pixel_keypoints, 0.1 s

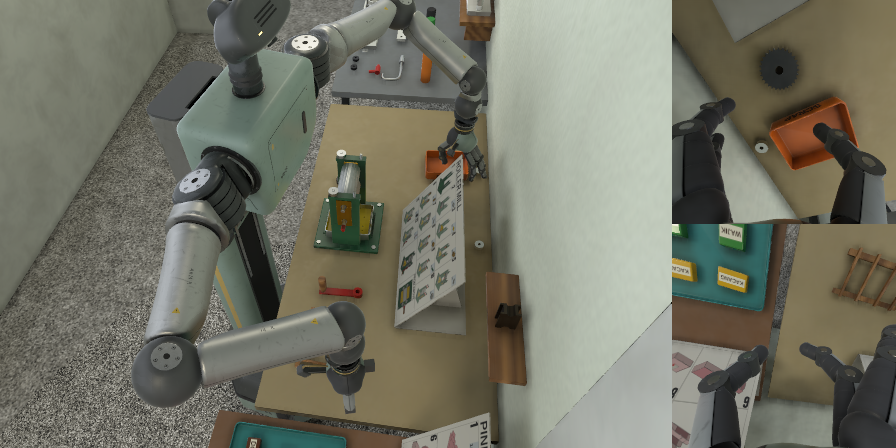R 24 357 1093, 5 62 78, -11 -77 62, 36, tips 0 -28 145, 23 102 129, 0 26 147, -23 102 129. L 388 -187 1629, 4 66 75, -80 -42 42, 119, tips 0 44 143, 23 -62 147, 0 -93 136, -23 -80 144. Base. Camera 1277, -5 -62 -78

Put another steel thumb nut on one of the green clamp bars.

R509713500t500500499i500500500m500500499r500500500 L627363502600404491639422500t500500500m500500500r500500500
